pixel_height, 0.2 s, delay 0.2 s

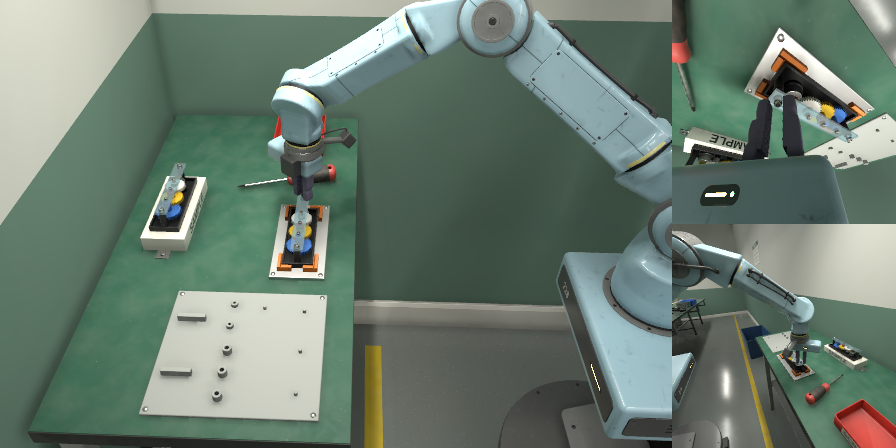R -55 680 894, 0 100 0, 72 0 -70, 14. Base. Camera 741, 0 65 76, 100 0 0

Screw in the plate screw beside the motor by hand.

R306190061499401500500
